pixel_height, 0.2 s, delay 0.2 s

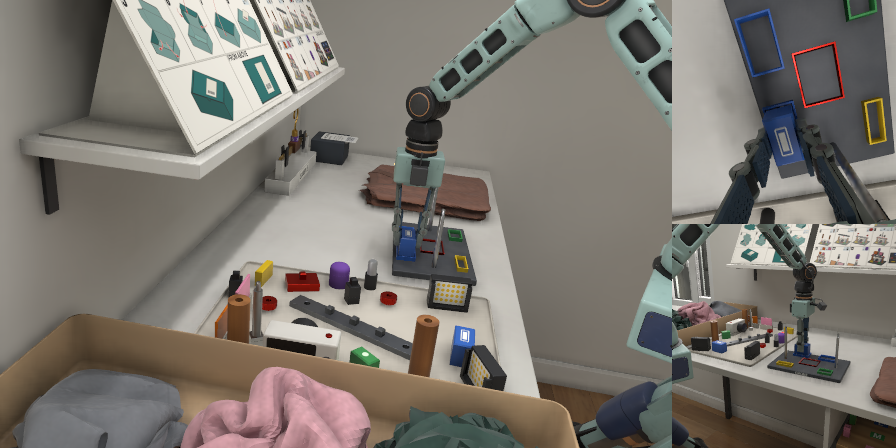R 195 470 1102, 0 100 0, 99 0 -10, 31. Base. Camera 530, 3 38 92, 100 -9 0

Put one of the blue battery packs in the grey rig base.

R407239050500500500489 B500500500
